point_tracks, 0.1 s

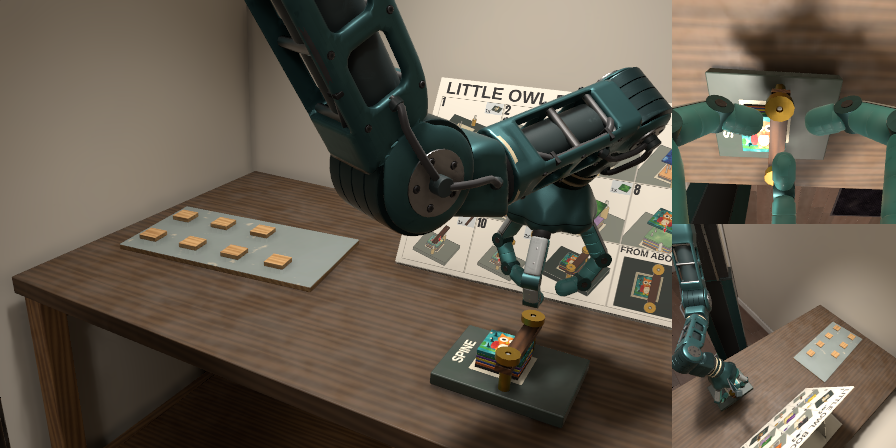R 236 82 813, -1 93 38, 54 32 -78, 35, tips 0 -26 137, 22 13 137, -23 13 136. Base. Camera 1330, 2 -92 -39
0: (551.6, 196.8, 0.768)
1: (520.7, 284.8, 0.835)
2: (557.1, 304.0, 0.792)
3: (0.000, -0.026, 0.137)
4: (0.022, 0.013, 0.137)
5: (-0.023, 0.013, 0.136)
base: (0.000, 0.000, 0.000)

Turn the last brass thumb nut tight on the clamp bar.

0: (554.9, 176.5, 0.757)
1: (523.0, 266.5, 0.826)
2: (560.1, 285.3, 0.783)
